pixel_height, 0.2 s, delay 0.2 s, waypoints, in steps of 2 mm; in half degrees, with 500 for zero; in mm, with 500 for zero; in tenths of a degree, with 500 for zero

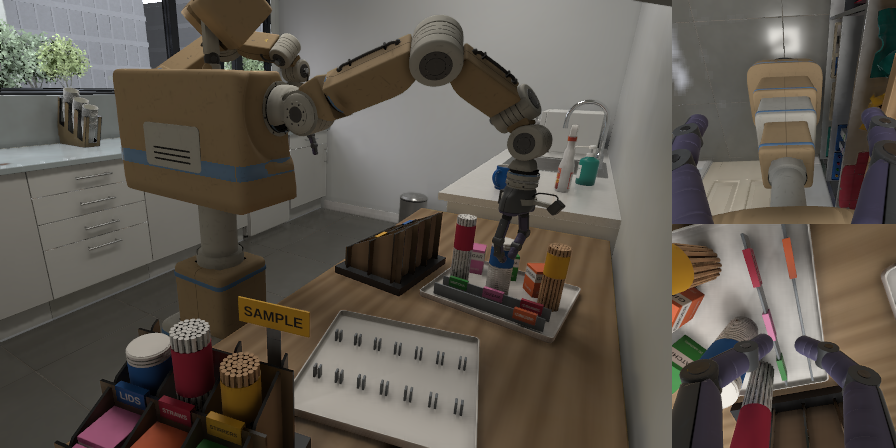R 372 329 795, -1 100 1, -82 0 -58, 18, tips 0 -17 146, 0 17 146. L -124 197 1333, 0 100 0, 85 0 -53, 126, tips 0 75 146, 0 -74 147. Base. Camera 1309, 1 32 95, 100 -3 0

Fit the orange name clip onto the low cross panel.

R530289463499470499499t500501500i500500500 L295147556 B500500500
